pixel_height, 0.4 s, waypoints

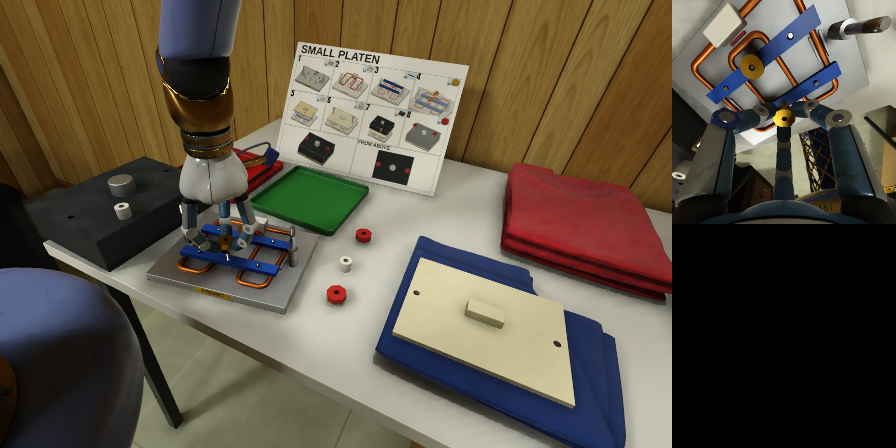R -148 343 406, 1 100 0, 19 0 -98, 19, tips 0 -18 146, 16 8 146, -15 8 146. Camera 416, 4 60 80, 100 -7 0

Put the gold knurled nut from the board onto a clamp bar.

R225247056500500500485t500510496i487492493m514494493
